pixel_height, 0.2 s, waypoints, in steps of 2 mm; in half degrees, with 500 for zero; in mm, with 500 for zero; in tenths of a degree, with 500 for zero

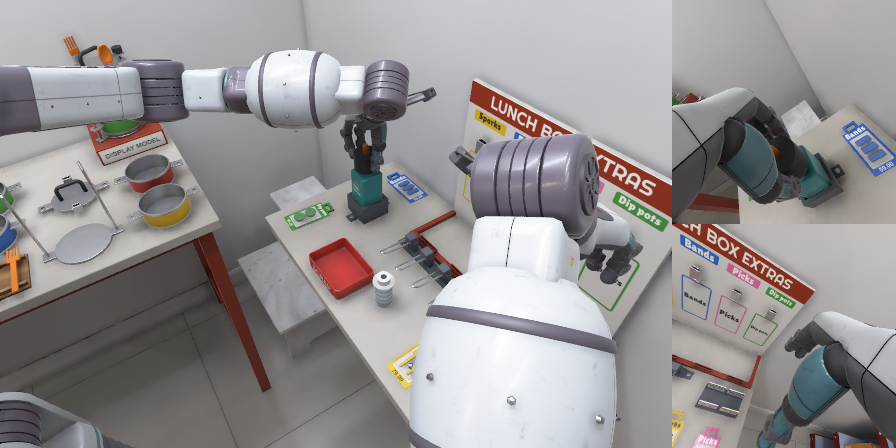R 247 475 357, 0 100 0, 92 0 38, 119, tips 21 -14 152, 30 130 154, 6 130 155. L 25 625 858, 0 100 -1, 46 0 -89, 53, tips 22 -21 153, 30 -95 155, 5 -94 155. Base. Camera 1576, -5 70 71, 100 7 0

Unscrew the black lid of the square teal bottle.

R556282550t500500500 L366155475500531500510t500505500i500494500m500493500 B500500500
